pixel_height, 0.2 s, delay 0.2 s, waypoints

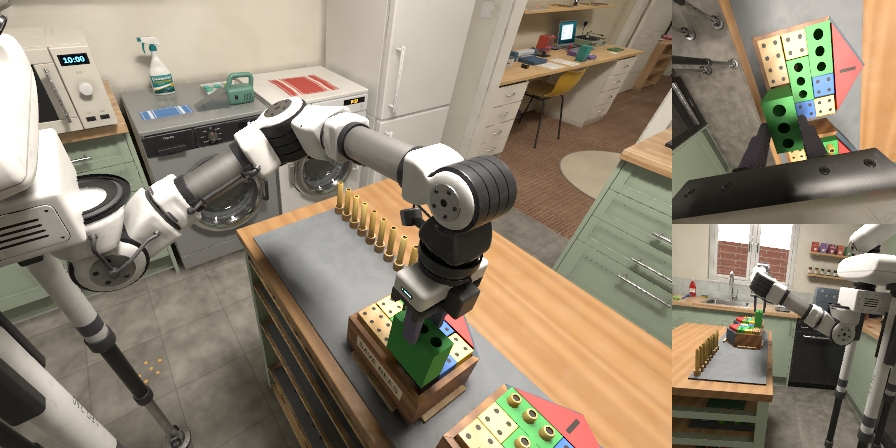R 138 407 280, 0 100 0, 84 0 54, 39. Base. Camera 606, 2 63 78, 100 -4 0

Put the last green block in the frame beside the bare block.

R422327193500502500489 B500500500
